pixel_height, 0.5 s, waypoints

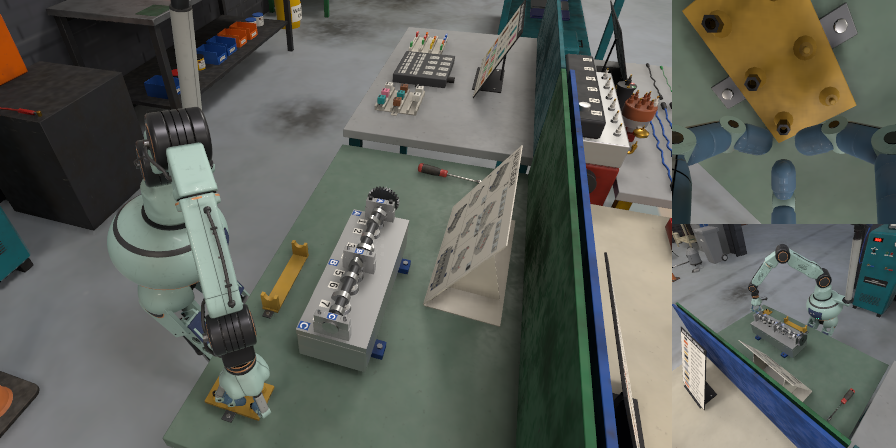R -195 902 469, 0 100 0, 98 0 19, 19, tips 0 -18 132, 15 9 132, -16 9 132. Base. Camera 945, -1 66 75, 100 2 0

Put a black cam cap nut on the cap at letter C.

R253407014500502500501t500500500i500500500m500500500
